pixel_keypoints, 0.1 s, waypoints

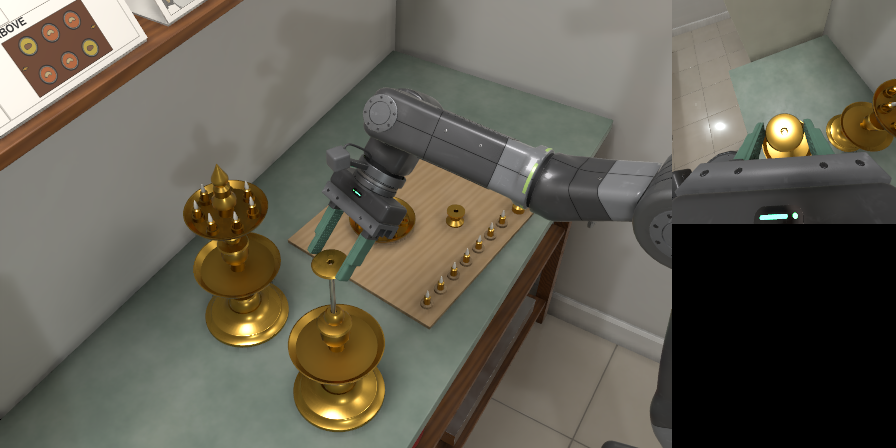R -7 49 1022, -48 83 29, -61 -55 57, 55. Base. Camera 1912, -4 -70 -72

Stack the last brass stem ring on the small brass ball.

R537469524509593526482554520 B500499500
